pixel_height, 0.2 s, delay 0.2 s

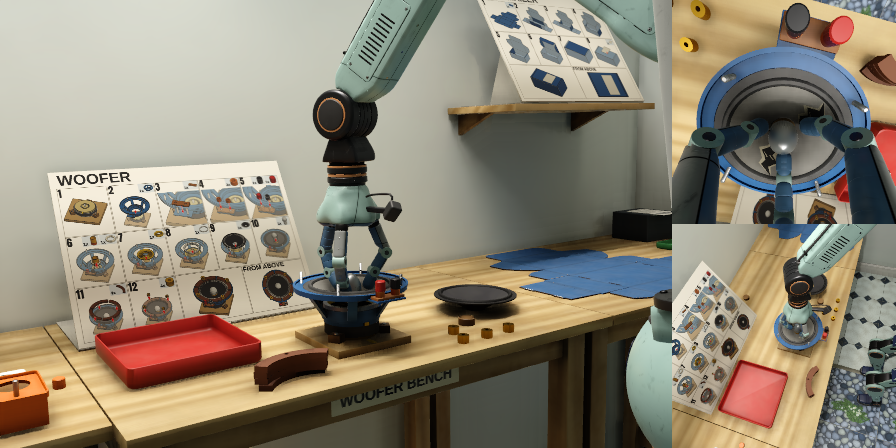R 15 229 1017, 0 100 1, -97 0 -24, 39, tips 0 -27 146, 24 13 146, -24 14 146. Base. Camera 321, 0 14 99, 100 3 0

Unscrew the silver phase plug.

R349281092500596500499t500500500i500500500m500500500 B500500500
